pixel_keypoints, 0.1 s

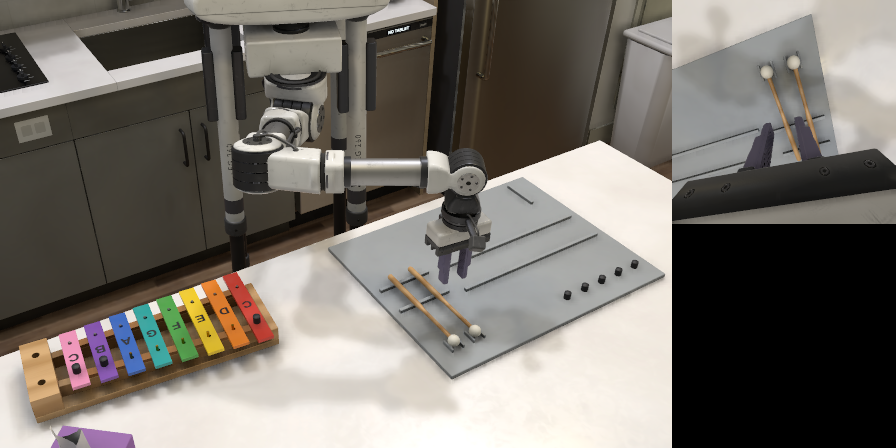R 219 93 1447, -1 81 58, -90 24 -36, 30. Base. Camera 1041, 0 -81 -59

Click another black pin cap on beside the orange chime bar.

R652489506655561506633571506
